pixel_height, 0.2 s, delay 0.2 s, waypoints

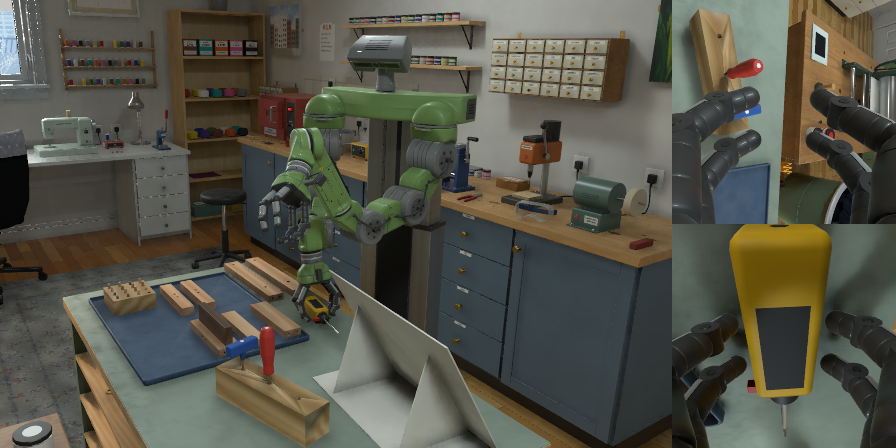R -38 728 1602, 13 98 -14, 91 -6 41, 61, tips 18 -39 146, 18 38 146, -18 37 146, -18 -39 146. L -115 385 1270, -19 64 -75, -60 -68 -43, 35, tips 19 26 146, 18 -26 147, -18 -26 146, -18 26 146. Base. Camera 747, 0 28 96, 100 -2 0

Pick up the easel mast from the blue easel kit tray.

R317312020500500500501t500501501i500501501m500502501r500499500 L279231362500500500501t500500500i500500499m500500500r500500500 B500500500
